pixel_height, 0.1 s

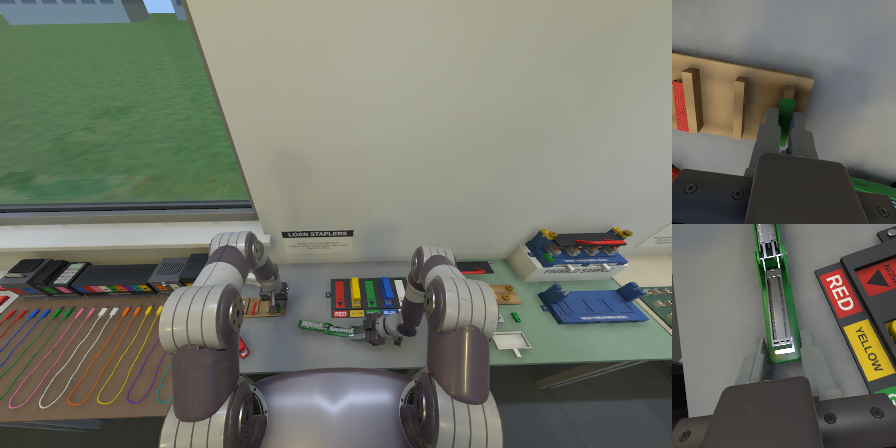R 68 875 309, -72 69 11, 14 -1 99, 33. L -228 859 414, 0 100 0, 100 0 4, 13. Base. Camera 893, 0 70 71, 100 0 0

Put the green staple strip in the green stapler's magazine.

R353331018500500500467 L278302036500500500498 B500500500
